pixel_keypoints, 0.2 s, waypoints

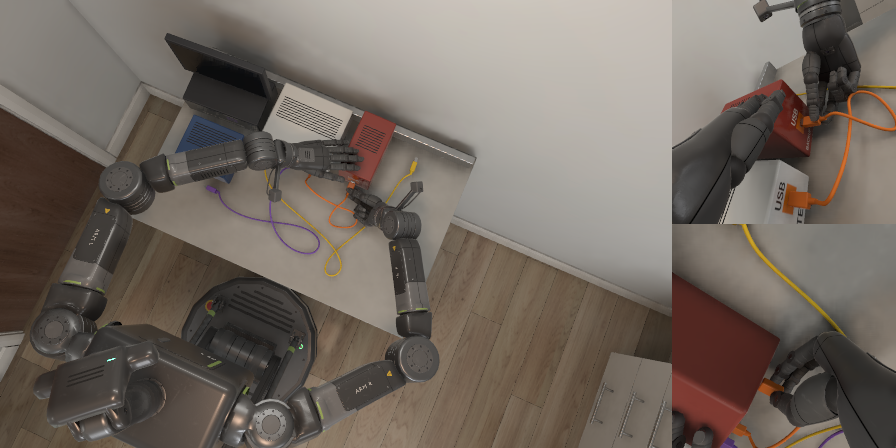R 42 -84 1349, -78 -51 37, 30 22 93, 2, tips 16 38 124, 24 56 126, 6 54 125, -9 40 58, -21 40 53. L -38 -140 1320, 15 11 98, -98 11 14, 30, tips 55 -104 75, 27 -143 97, 4 -155 100, -17 -144 98, -40 -123 85. Base. Camera 1363, 0 -15 -99

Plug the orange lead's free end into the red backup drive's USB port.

R551484500514450503516452498t506543475i494475488m498478487r499501499l500500499 L478405516475424514489422518t500500500i501505505m500528522r500502503 B500500500
